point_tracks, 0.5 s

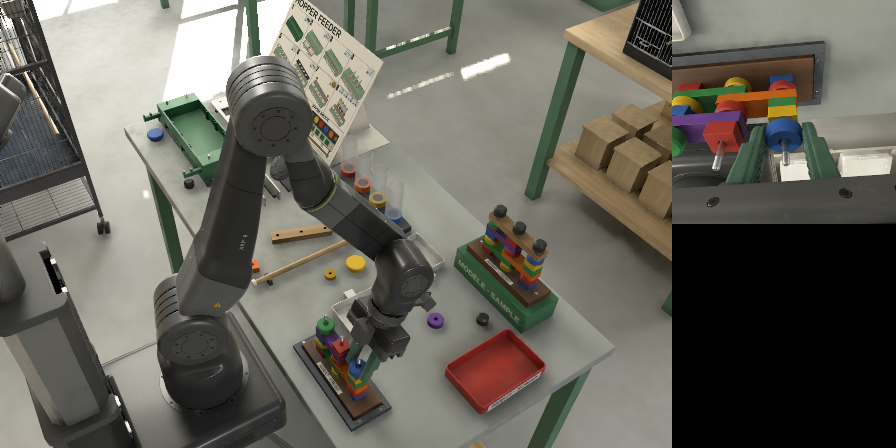R 42 252 1202, -31 79 53, 53 61 -59, 33. Base. Camera 1143, 1 -70 -71
0: (381.9, 316.2, 1.138)
1: (350.6, 353.6, 1.218)
2: (367.0, 375.2, 1.187)
base: (0.000, 0.000, 0.000)

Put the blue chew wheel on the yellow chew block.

0: (381.8, 317.1, 1.139)
1: (348.4, 351.4, 1.223)
2: (369.4, 379.1, 1.183)
